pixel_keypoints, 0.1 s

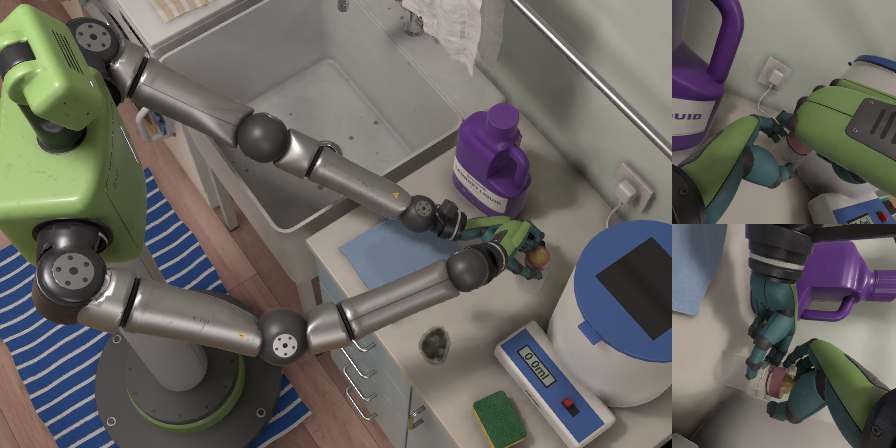R 375 60 1668, 78 36 51, 10 -88 46, 38, tips 15 10 125, 15 83 126, 6 44 68, -10 41 60, -22 41 54. L 359 75 1706, 59 80 -7, -79 56 -24, 43, tips 15 -33 124, 24 -91 125, 7 -89 125, -10 -43 56, -22 -41 51. Camera 2510, -5 -45 -89

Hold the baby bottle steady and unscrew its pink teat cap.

R655498506693567500702524500t500499500i500501500m500499504r500499505l501498503 L647482500676568501694546499t503477491i499513500m500511499r500501501l500500500
